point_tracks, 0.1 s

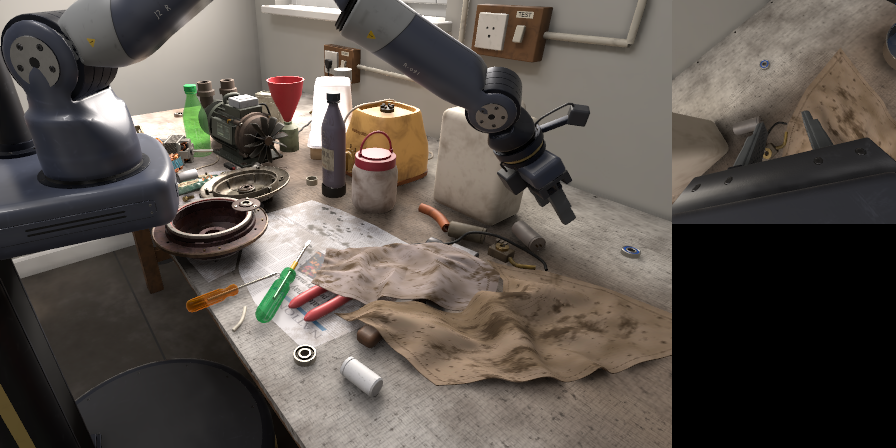R 352 -28 700, 61 63 48, 17 48 -86, 52. Base. Camera 461, 0 -87 -49
0: (523.2, 153.0, 0.643)
1: (540.6, 196.0, 0.731)
2: (567.4, 216.0, 0.670)
base: (0.000, 0.000, 0.000)

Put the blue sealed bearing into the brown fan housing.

0: (523.3, 153.1, 0.643)
1: (540.6, 196.1, 0.731)
2: (567.5, 216.1, 0.670)
base: (0.057, 0.015, -0.021)
